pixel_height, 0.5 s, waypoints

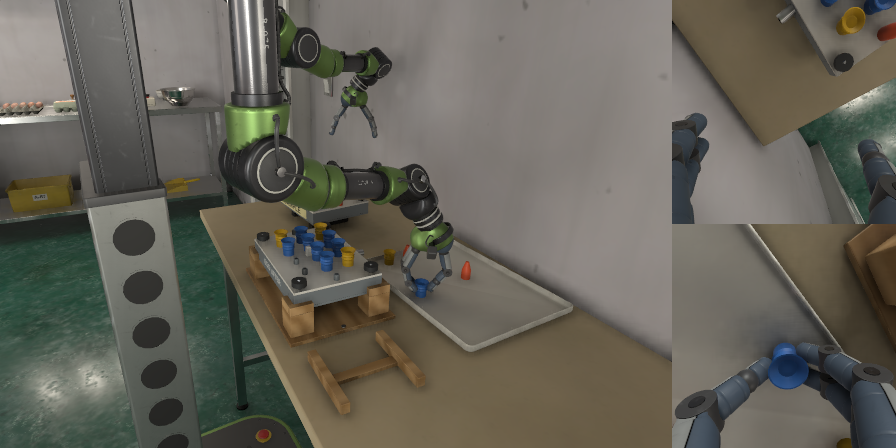R 197 503 861, -8 100 1, -99 -8 10, 19, tips 0 -17 146, 12 19 147, -12 19 146. L 62 294 1527, 0 100 0, -98 -1 18, 126, tips 0 75 145, 12 -74 147, -12 -74 147. Base. Camera 535, 0 38 92, 100 -1 0

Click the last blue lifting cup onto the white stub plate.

R422263083500500500491t500507497i500495498m500494499 L352131240 B500500500
